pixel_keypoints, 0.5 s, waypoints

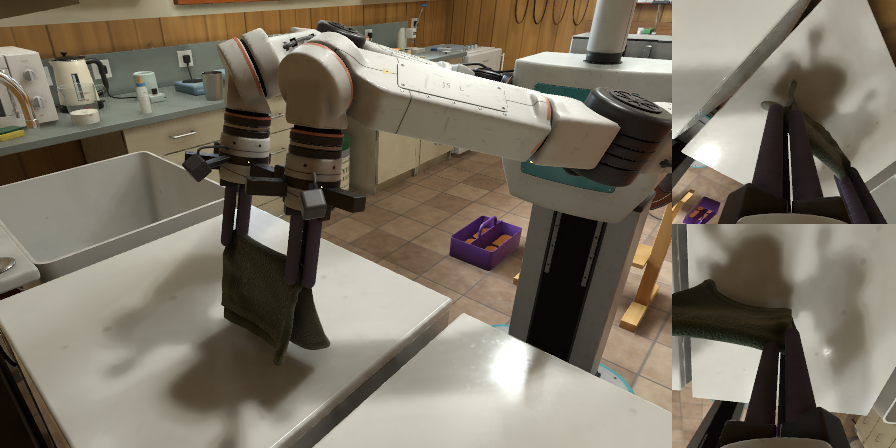R -149 23 680, -15 94 30, -95 -6 -31, 10. L -44 67 588, -12 96 27, -95 -3 -31, 10. Camera 488, -2 -89 -46

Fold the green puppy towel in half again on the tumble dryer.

R407403500408522499392520502 L475439499455574501474574499
